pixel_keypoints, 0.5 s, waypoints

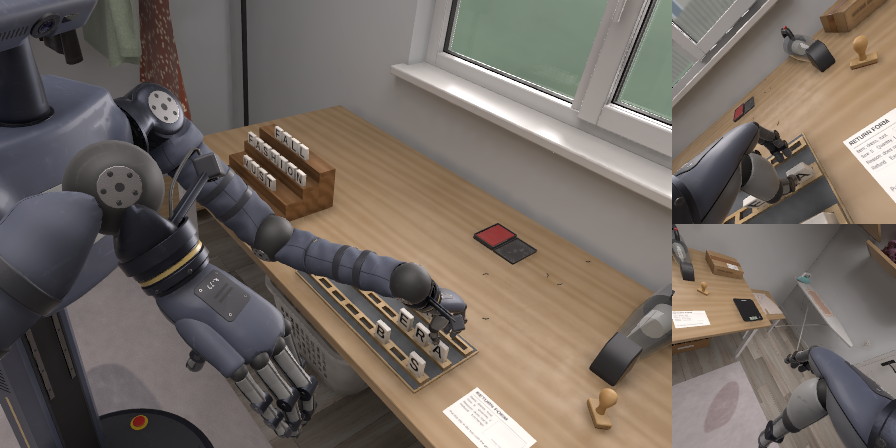R -83 151 508, -8 81 58, 93 27 -26, 96, tips 15 -12 123, 21 106 124, 4 106 125, -13 107 122, -28 104 102. L 222 229 1098, -1 79 61, -80 36 -47, 25, tips 15 -27 124, 23 -67 125, 6 -67 125, -10 -40 66, -21 -39 60. Base. Camera 1646, 8 -81 -58

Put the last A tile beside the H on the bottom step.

R410594501 L610624521596690521608677518t500496499i501500500m500501499r500500500l500500500 B500500500
